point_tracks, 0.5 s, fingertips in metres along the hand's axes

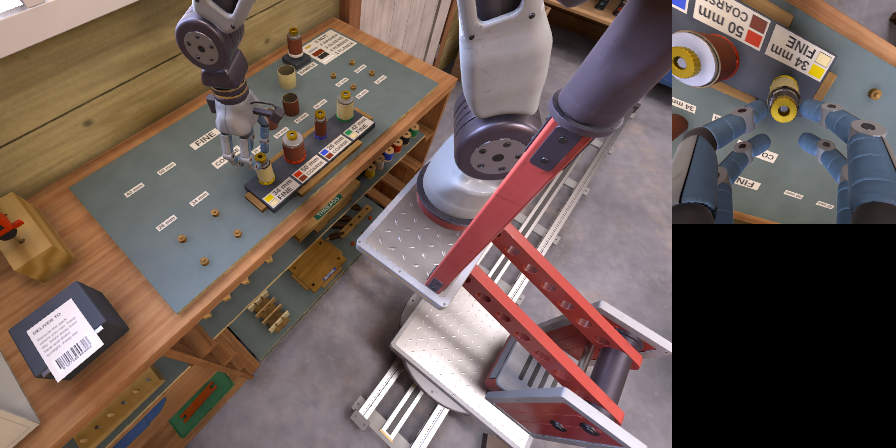R -178 -149 667, 0 49 87, -25 84 -48, 28, tips 18 -22 147, 18 22 147, -18 22 146, -18 -22 146. Base. Camera 1444, 1 -49 -87
0: (235.8, 106.9, 0.562)
1: (255.5, 144.7, 0.678)
2: (246.9, 161.4, 0.655)
3 thumb: (0.018, -0.022, 0.147)
4 index: (0.018, 0.022, 0.147)
5 middle: (-0.018, 0.022, 0.146)
6 ring: (-0.018, -0.022, 0.146)
base: (0.000, 0.000, 0.000)

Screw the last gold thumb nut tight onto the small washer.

0: (237.1, 114.0, 0.553)
1: (244.8, 154.0, 0.665)
2: (260.3, 165.5, 0.650)
